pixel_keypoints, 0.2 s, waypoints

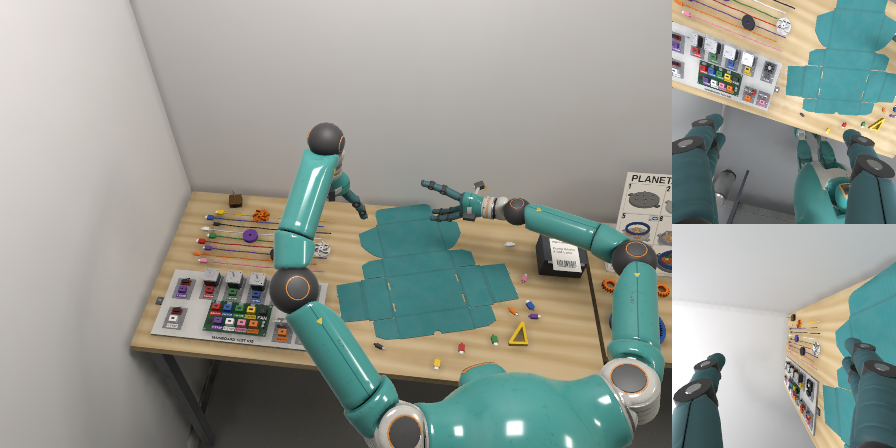R 265 -66 1595, -88 -15 45, 31 55 77, 126, tips 0 -75 146, 12 74 147, -12 74 147. L -11 -13 1314, 4 65 76, 99 -14 7, 126, tips 0 75 145, 12 -74 147, -12 -74 147. Base. Camera 1406, -3 -65 -76

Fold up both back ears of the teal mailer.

R632471500582454496595491499t500500500i500500500m500500500 L492435500 B500500500
